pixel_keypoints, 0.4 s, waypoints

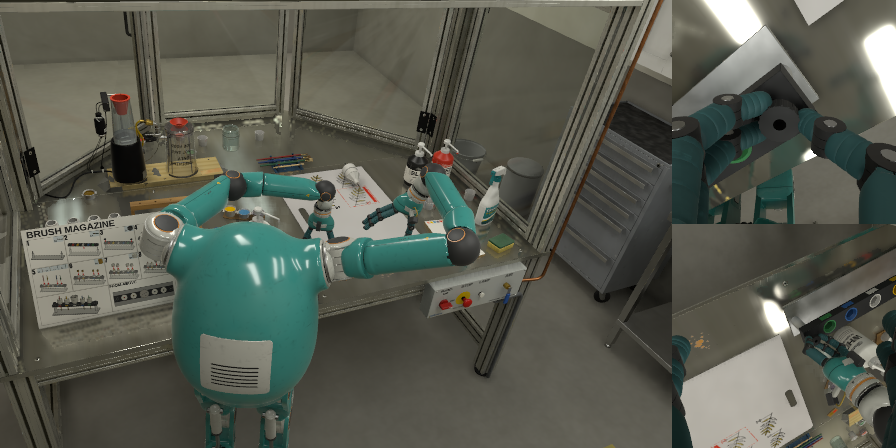R 157 20 1703, -50 67 55, -86 -30 -42, 126, tips 0 -75 146, 12 74 147, -12 74 147. L -62 83 1944, -11 81 58, 97 22 -13, 16, tips 0 16 145, 12 -16 146, -12 -18 146. Base. Camera 1334, 11 -81 -58

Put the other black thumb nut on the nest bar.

R572468500t500500500i500500500m500500500 L484493499482538497479532502t500485494i500511496m500510497 B500500500
